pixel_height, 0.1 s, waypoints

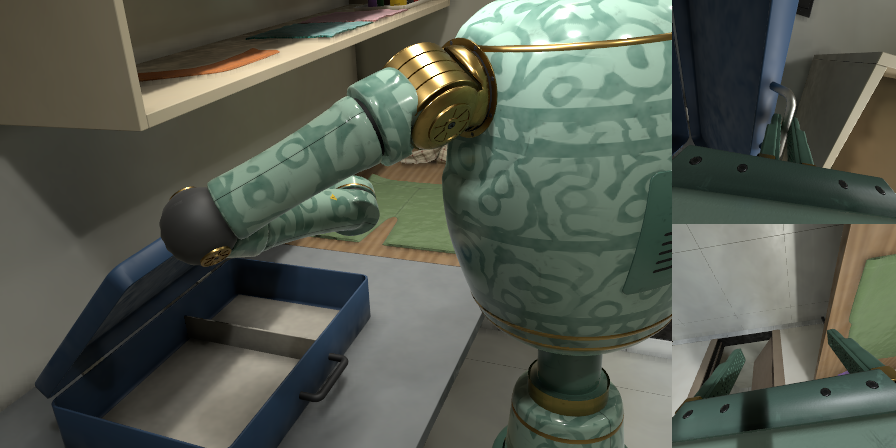R 495 565 1396, 15 91 39, -94 0 34, 110. L -194 358 1014, -90 -4 44, 4 -100 -2, 10. Base. Camera 748, -3 39 92, 100 9 0

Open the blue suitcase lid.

R572191183500499500500 L225182400503499505497 B500500500
